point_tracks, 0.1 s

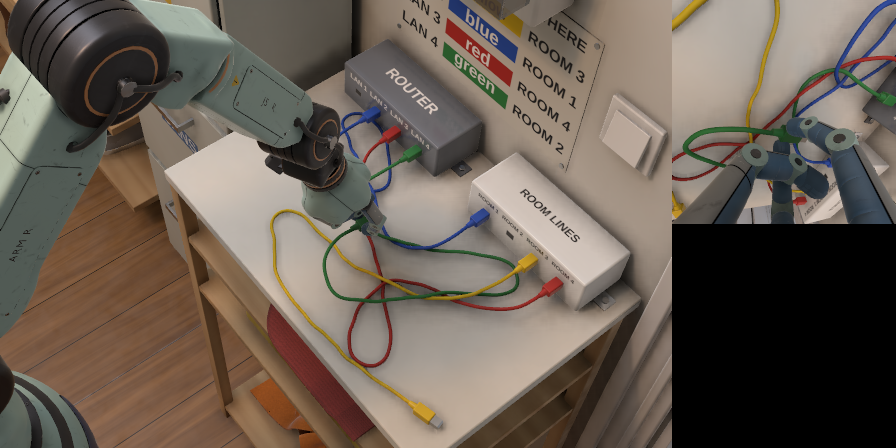R 29 -3 1329, 29 41 87, 82 -57 0, 21, tips 0 28 103, 13 4 147, -14 5 148. Base. Camera 1149, 0 -58 -82
0: (331.0, 181.2, 1.225)
1: (344.2, 229.6, 1.329)
2: (369.2, 212.0, 1.329)
3: (0.000, 0.028, 0.103)
4: (0.013, 0.004, 0.147)
5: (-0.014, 0.005, 0.148)
base: (0.000, 0.000, 0.000)

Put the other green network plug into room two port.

0: (368.3, 192.0, 1.217)
1: (385.4, 238.3, 1.319)
2: (402.7, 228.3, 1.317)
3: (0.000, 0.029, 0.102)
4: (0.002, 0.002, 0.143)
5: (-0.003, 0.002, 0.144)
